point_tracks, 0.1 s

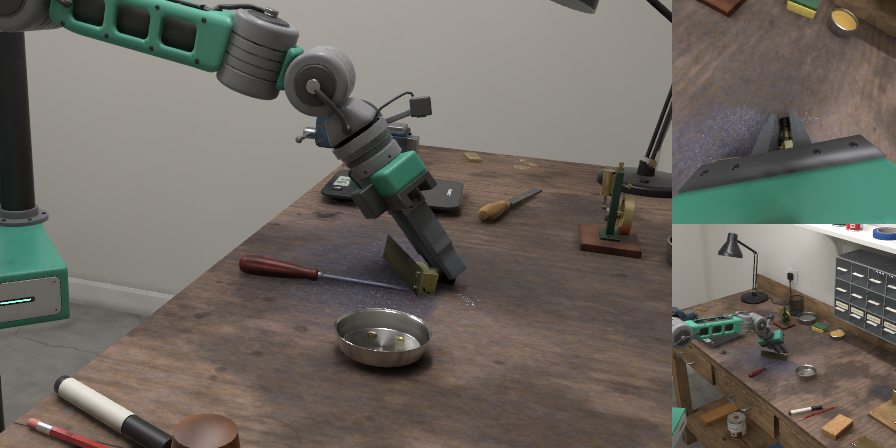R 131 49 904, 57 80 18, 33 -2 -94, 20. Camera 338, 6 -95 -31
0: (389.5, 181.8, 0.882)
1: (437.9, 263.8, 0.923)
2: (453.9, 264.8, 0.885)

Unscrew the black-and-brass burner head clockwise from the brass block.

0: (397.2, 181.2, 0.864)
1: (438.0, 259.7, 0.925)
2: (457.6, 268.7, 0.877)
